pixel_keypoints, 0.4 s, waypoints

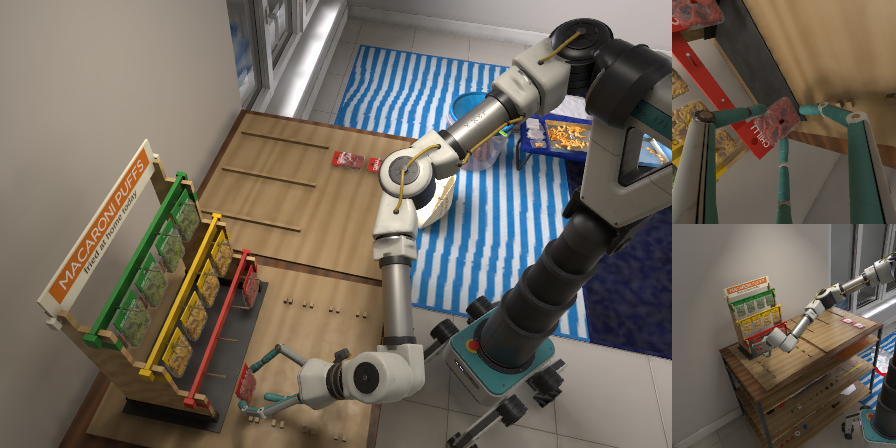R -155 323 902, -77 27 57, 15 96 -25, 59, tips 0 -37 199, 29 17 199, -33 19 200. Base. Camera 1020, 4 -62 -79

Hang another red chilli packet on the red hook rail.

R453735505408718502412769506t500502500i500500500m503497499 B500500500
